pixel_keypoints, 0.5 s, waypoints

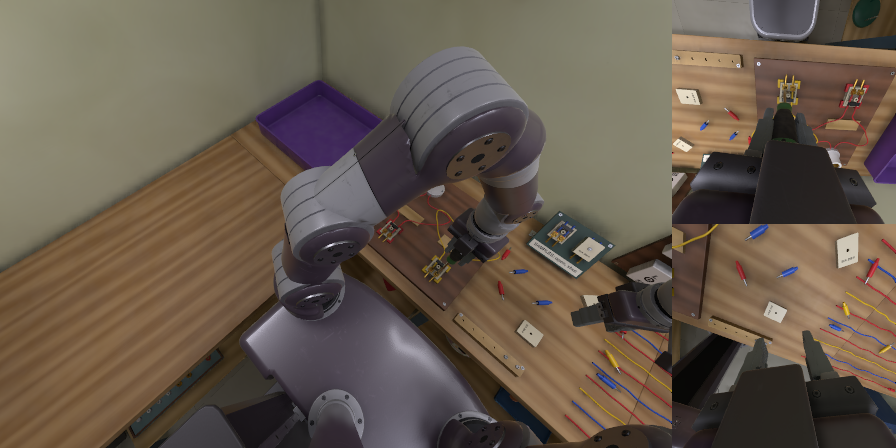R 518 195 551, 1 48 88, 99 14 -9, 52. L 282 68 635, 0 48 88, -61 -70 38, 30. Base. Camera 749, 0 -48 -88

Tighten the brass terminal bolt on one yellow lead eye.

R816625500 L644504491611539480630541506 B500500500
